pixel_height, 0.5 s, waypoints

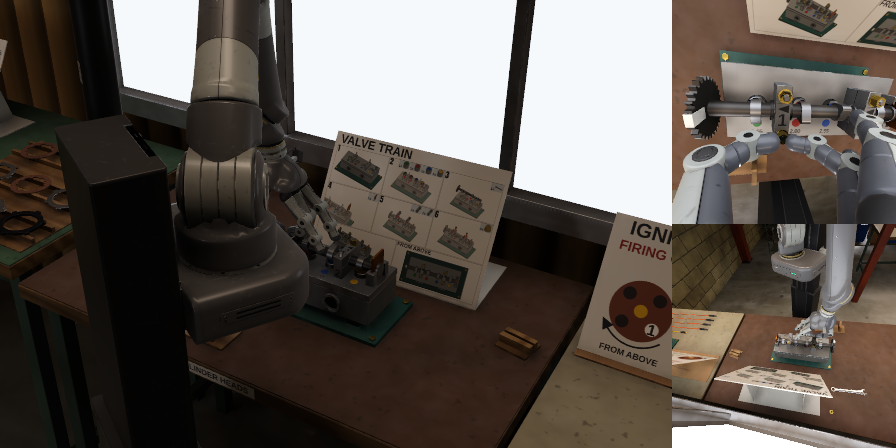R -100 918 1523, 15 99 -8, 86 -17 -48, 6, tips 0 -17 158, 30 95 176, 0 12 160, -30 97 176. Base. Camera 1078, 0 51 86, 100 0 0

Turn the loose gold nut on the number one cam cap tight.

R288233159500477500501t500499500i500500500m500502500r500500500 B500500500
